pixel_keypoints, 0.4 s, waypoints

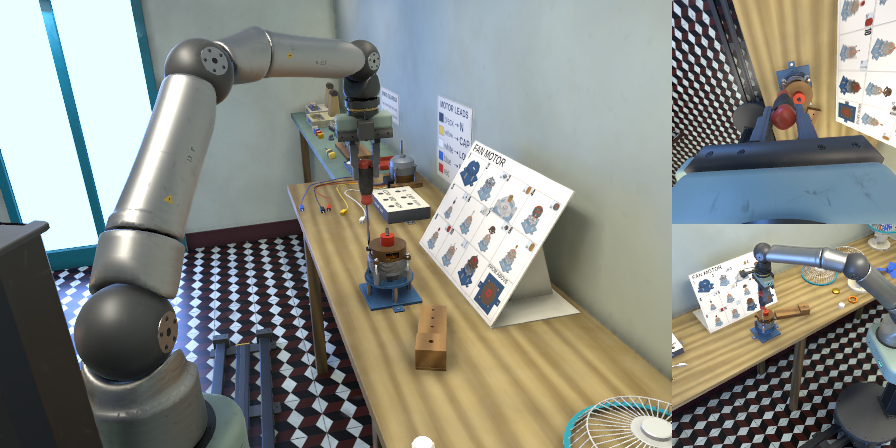R 62 -108 1139, 7 92 38, 99 -9 5, 31. Base. Camera 610, -7 -92 -38

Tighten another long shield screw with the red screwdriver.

R525331497521421487534413507 B500500500
